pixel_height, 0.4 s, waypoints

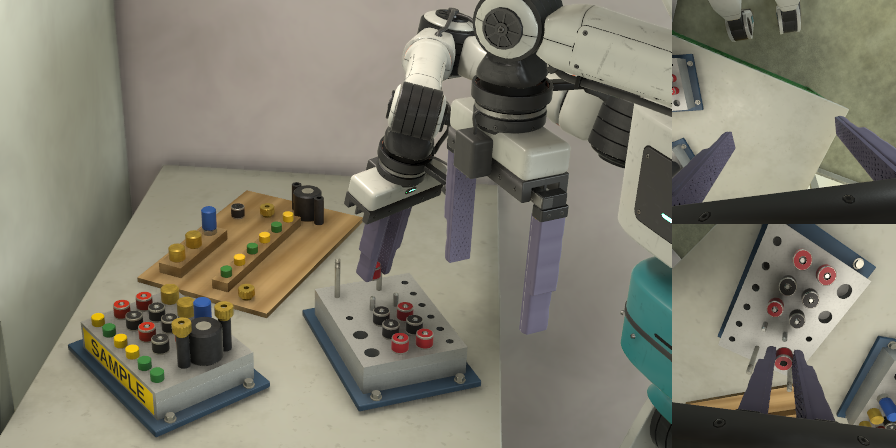R 60 768 1308, -17 96 21, -77 0 -64, 21. L 155 549 909, 0 100 0, 40 0 -91, 128. Base. Camera 894, 0 47 88, 100 -1 0

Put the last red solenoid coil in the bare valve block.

R373281101499500500491 L493281344 B500500500
